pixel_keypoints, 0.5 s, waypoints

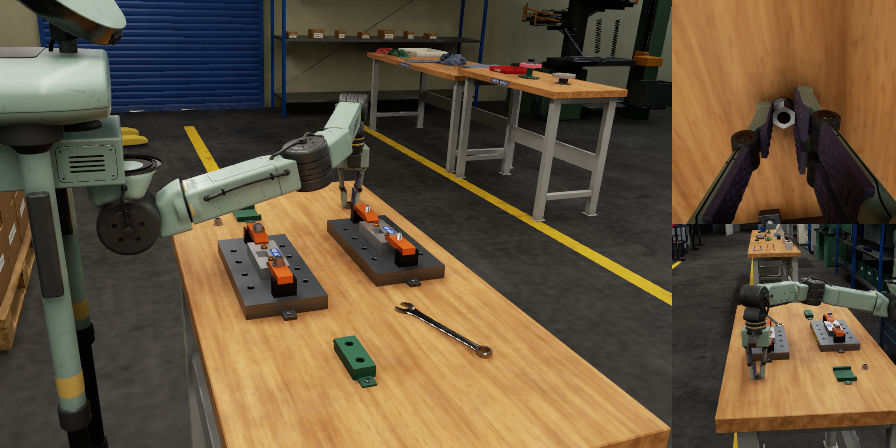R 36 -64 1639, -3 94 35, 98 -3 17, 16. Base. Camera 540, 3 -94 -35

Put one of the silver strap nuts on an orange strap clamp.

R518368458514438457519436462 B500500500
